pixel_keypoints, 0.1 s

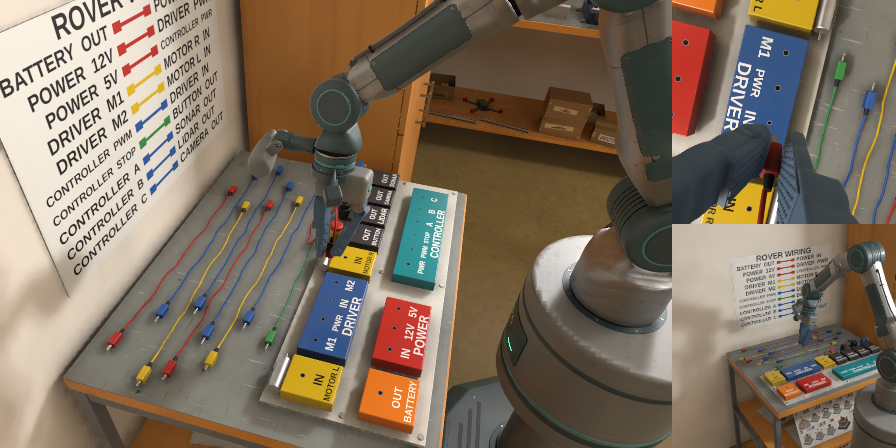R -18 40 841, -10 87 48, -95 -23 21, 11. Base. Camera 726, 5 -76 -65

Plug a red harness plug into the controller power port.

R523437497520520528509516524 B500500500
